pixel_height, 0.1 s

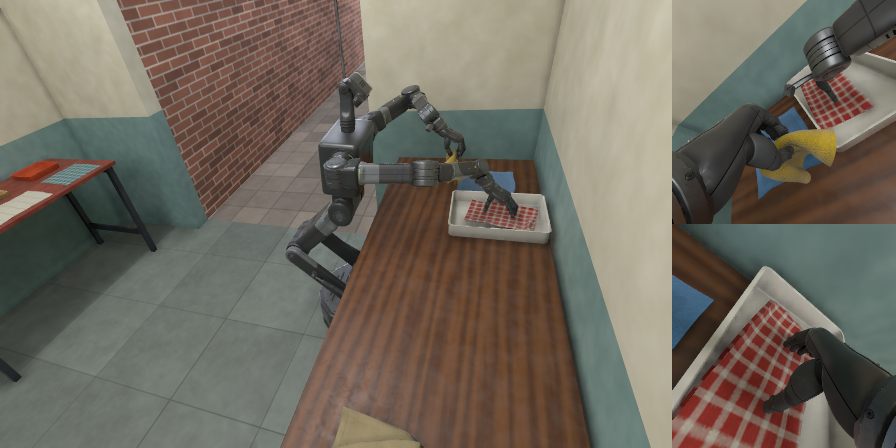R 577 954 1296, -2 100 -5, 90 0 -44, 93, tips 15 -7 124, 21 101 125, 4 101 125, -12 102 121, -28 101 104. L 435 778 1512, 7 100 -7, -92 9 38, 6, tips 16 -39 124, 21 -60 125, 4 -59 125, -12 -54 122, -27 -56 109. Base. Camera 986, -8 58 81, 99 13 0

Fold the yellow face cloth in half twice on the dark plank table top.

R498210031t500501500i500499500m500500500r500500500l500500500 L453155208500500500494t501484494i500508497m501505498r500500500l500500500 B500500500
